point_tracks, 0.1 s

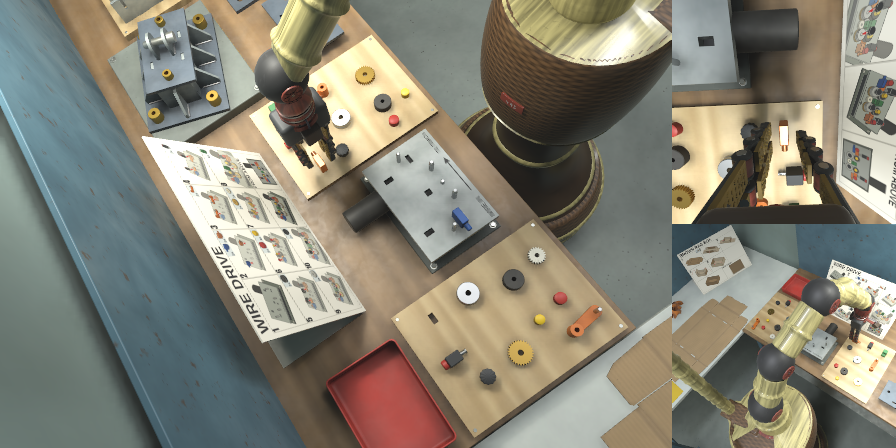R -38 -139 1052, 15 31 94, -83 56 -5, 32. Camera 1007, -15 -31 -94
0: (303.1, 124.5, 0.940)
1: (326.5, 146.2, 1.054)
2: (304.9, 160.6, 1.051)

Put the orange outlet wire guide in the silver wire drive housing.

0: (304.6, 127.5, 0.947)
1: (327.7, 148.7, 1.061)
2: (306.3, 163.0, 1.059)
